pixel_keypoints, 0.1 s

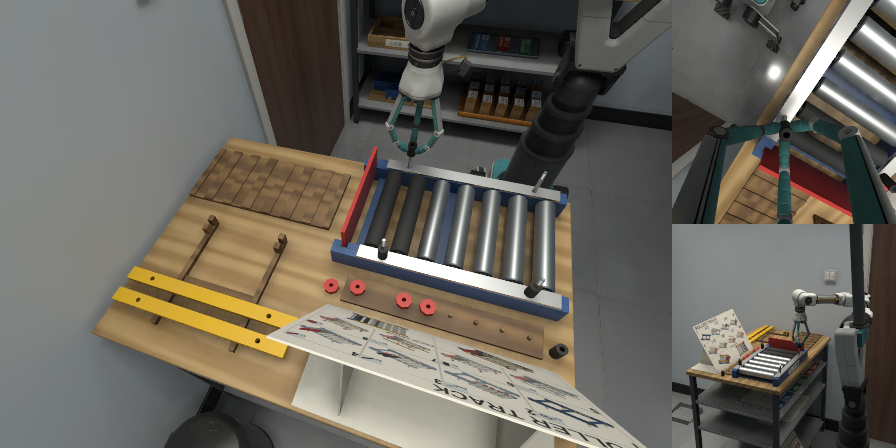R 169 -173 786, 7 56 82, -28 80 -52, 13, tips 0 -11 199, 13 8 199, -11 7 199. Base. Camera 683, -7 -57 -82

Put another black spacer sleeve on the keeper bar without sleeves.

R579328527574388519572398528t501512496i482489492m516492494 B500500500
